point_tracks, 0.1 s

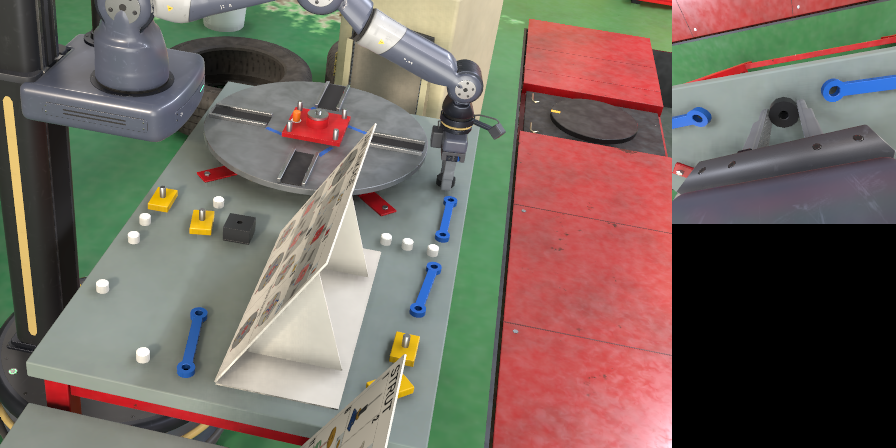R 229 -95 1961, -10 82 56, -7 56 -83, 38. Base. Camera 1011, 9 -83 -56
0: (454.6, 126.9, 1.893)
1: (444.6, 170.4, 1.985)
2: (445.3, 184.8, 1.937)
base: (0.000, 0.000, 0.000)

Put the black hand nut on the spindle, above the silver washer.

0: (454.9, 127.0, 1.893)
1: (445.1, 175.1, 1.969)
2: (445.3, 180.1, 1.952)
